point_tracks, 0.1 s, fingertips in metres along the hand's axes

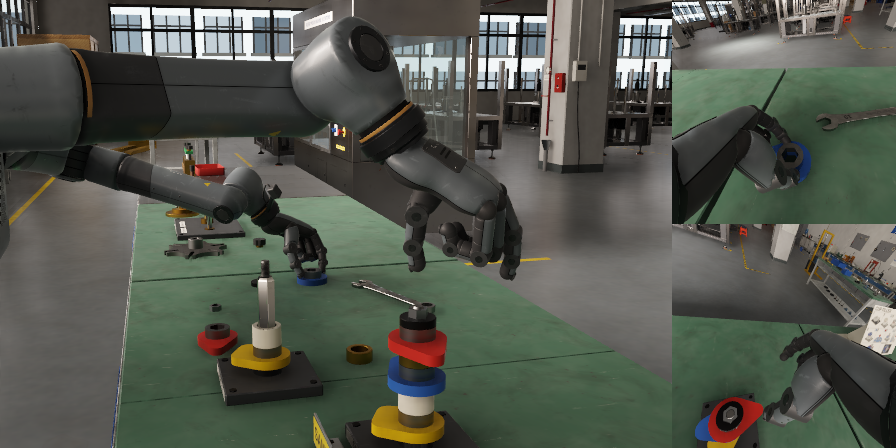R 123 39 699, 6 90 44, 93 11 -35, 48, tips 17 2 123, 27 90 125, 6 43 75, -13 40 67. L -55 94 1507, 29 94 -18, -68 8 -73, 22, tips 17 -19 124, 26 -72 125, 6 -44 75, -13 -40 67. Base. Camera 415, 0 -98 -20
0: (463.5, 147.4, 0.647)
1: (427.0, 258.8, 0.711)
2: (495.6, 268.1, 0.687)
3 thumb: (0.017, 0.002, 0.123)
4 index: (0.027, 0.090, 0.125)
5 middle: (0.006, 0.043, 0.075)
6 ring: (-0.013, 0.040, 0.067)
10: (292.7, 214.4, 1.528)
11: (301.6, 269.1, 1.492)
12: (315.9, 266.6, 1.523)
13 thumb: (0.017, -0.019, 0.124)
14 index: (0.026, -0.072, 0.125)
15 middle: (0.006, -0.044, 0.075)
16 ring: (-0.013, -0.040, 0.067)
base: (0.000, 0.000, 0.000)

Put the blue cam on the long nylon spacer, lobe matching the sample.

0: (463.5, 147.4, 0.647)
1: (427.1, 258.8, 0.711)
2: (495.6, 268.1, 0.687)
3 thumb: (0.017, 0.003, 0.123)
4 index: (0.028, 0.090, 0.125)
10: (292.7, 214.4, 1.529)
11: (304.2, 268.6, 1.498)
12: (313.4, 267.1, 1.517)
13 thumb: (0.017, -0.022, 0.124)
14 index: (0.025, -0.067, 0.124)
15 middle: (0.006, -0.044, 0.074)
16 ring: (-0.013, -0.040, 0.066)
